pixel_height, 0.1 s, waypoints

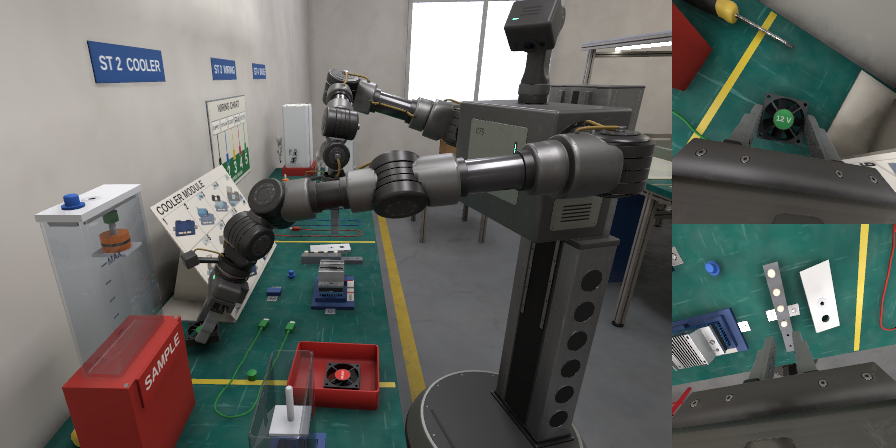R -7 397 1040, 0 100 1, 4 -1 100, 24. L -268 460 667, -48 86 -14, -27 0 96, 59. Base. Camera 506, 0 35 94, 100 1 0

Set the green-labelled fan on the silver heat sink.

R334227109499499501500 L204304091500500499491 B499500500
